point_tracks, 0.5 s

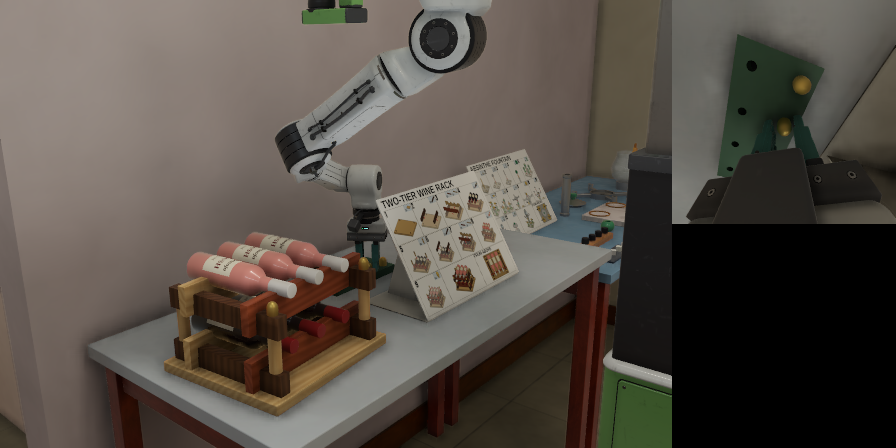R 82 107 1749, 4 96 27, 98 2 -22, 28. Base. Camera 619, -3 -96 -27
0: (365.9, 219.6, 1.716)
1: (357.8, 264.6, 1.754)
2: (376.4, 265.3, 1.744)
base: (0.000, 0.000, 0.000)

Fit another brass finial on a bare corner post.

0: (365.8, 216.3, 1.714)
1: (363.1, 261.6, 1.749)
2: (370.8, 261.9, 1.744)
